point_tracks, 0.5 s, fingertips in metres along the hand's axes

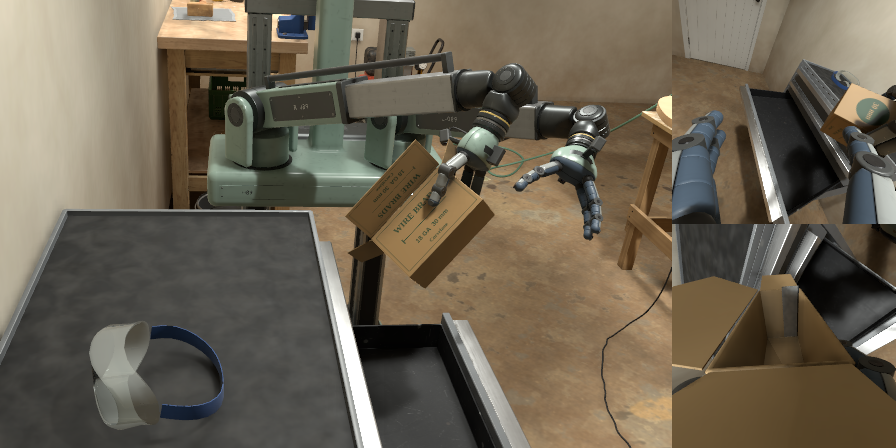R 188 -29 1223, -50 87 -5, 47 32 82, 69, tips 0 -45 145, 12 41 147, -12 41 147. L 391 -30 1257, -46 68 -57, -84 -53 4, 126, tips 0 75 145, 12 -74 147, -12 -74 147. Camera 1575, 7 -89 -46
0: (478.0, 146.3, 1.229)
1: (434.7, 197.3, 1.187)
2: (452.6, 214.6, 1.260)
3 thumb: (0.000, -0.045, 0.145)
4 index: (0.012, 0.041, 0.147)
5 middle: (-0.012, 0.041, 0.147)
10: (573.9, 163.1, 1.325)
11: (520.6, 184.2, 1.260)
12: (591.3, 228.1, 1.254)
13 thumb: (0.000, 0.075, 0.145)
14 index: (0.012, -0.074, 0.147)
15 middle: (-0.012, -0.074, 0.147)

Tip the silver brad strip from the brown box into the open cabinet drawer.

0: (464.3, 156.3, 1.291)
1: (435.2, 192.2, 1.208)
2: (436.1, 217.1, 1.268)
3 thumb: (0.000, -0.030, 0.144)
4 index: (0.012, 0.028, 0.145)
5 middle: (-0.012, 0.028, 0.145)
10: (573.8, 163.1, 1.325)
11: (520.5, 184.2, 1.259)
12: (591.2, 228.1, 1.254)
